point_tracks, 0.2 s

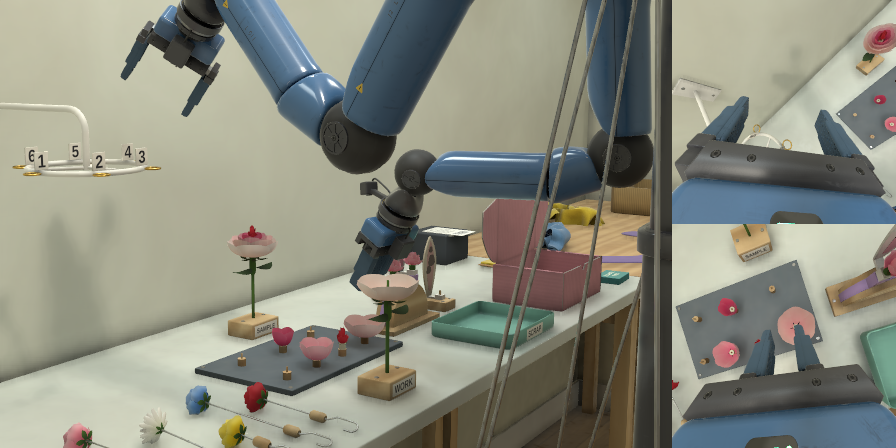R 52 96 1762, -36 80 47, 69 -12 72, 30. L -267 -206 1542, -51 64 58, 84 51 18, 94. Base. Camera 1296, 0 -99 -16
0: (392.1, 222.5, 1.705)
1: (355.5, 280.6, 1.744)
2: (374.7, 276.1, 1.779)
10: (192.4, 27.5, 1.472)
11: (191.1, 106.9, 1.552)
12: (125.3, 66.6, 1.532)
base: (0.000, 0.000, 0.000)

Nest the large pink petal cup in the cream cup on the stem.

0: (387.9, 234.0, 1.732)
1: (352.7, 290.3, 1.775)
2: (372.7, 285.7, 1.809)
10: (192.4, 27.6, 1.473)
11: (191.0, 106.9, 1.552)
12: (125.2, 66.6, 1.532)
